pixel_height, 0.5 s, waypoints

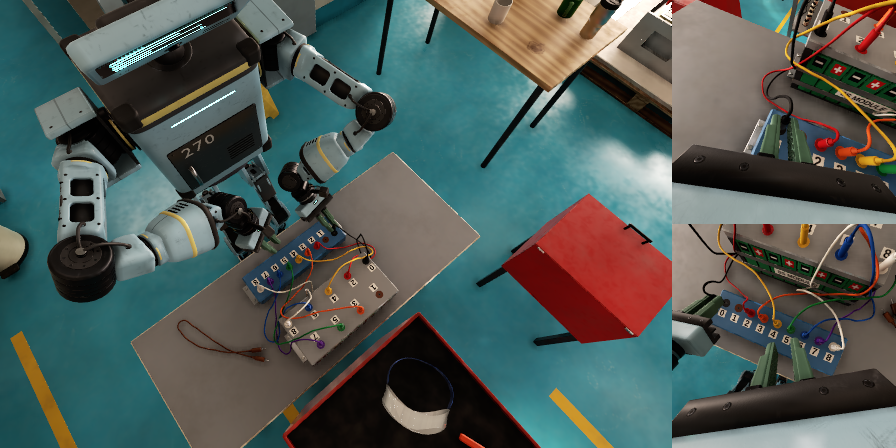R -162 963 337, 41 90 -14, -27 -2 -96, 20. L 3 1057 438, 58 66 -48, -64 0 -77, 11. Base. Camera 1149, 1 92 39, 100 -2 0

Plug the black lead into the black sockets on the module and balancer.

R268261168510551516506 L331228067501501501489 B500500500
